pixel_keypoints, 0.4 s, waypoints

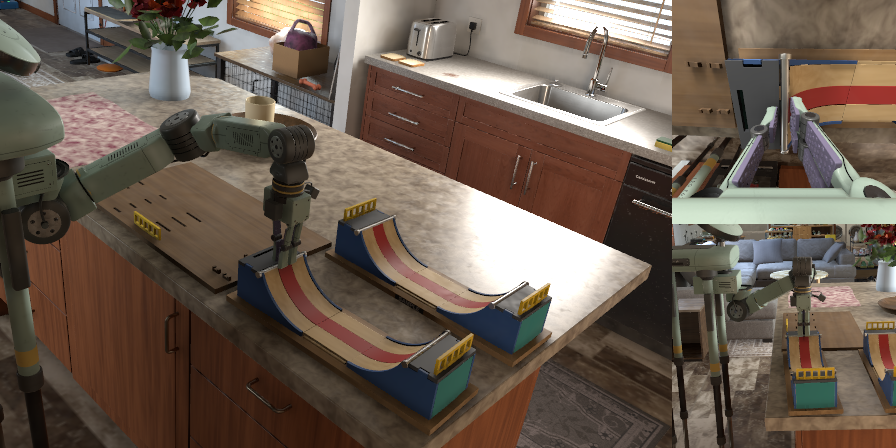R -111 65 1415, -10 88 46, 75 37 -55, 16. Base. Camera 837, 10 -88 -46

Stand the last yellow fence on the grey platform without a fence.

R450461498440533498452543498 B500500500
